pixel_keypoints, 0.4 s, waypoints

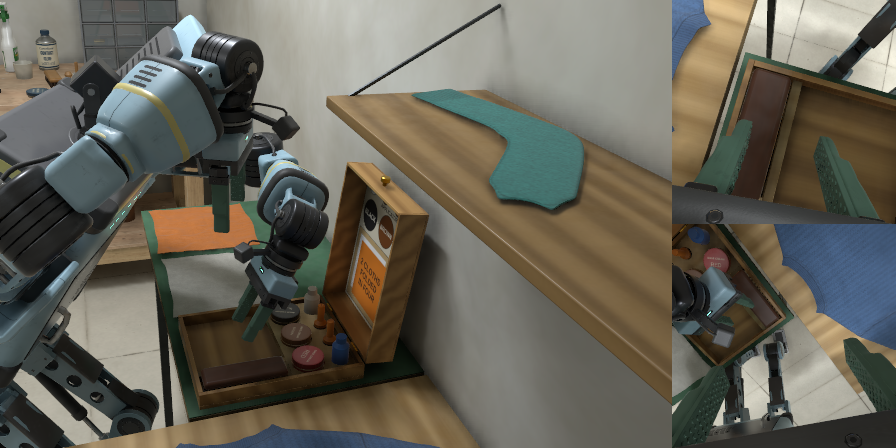R -152 -24 945, -6 89 45, -7 44 -89, 95. L -160 177 1157, -49 85 20, -39 -42 82, 52. Base. Camera 799, 6 -89 -44

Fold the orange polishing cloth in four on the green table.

R389407541397505513389532566 L430507573400589551422606576 B500500500
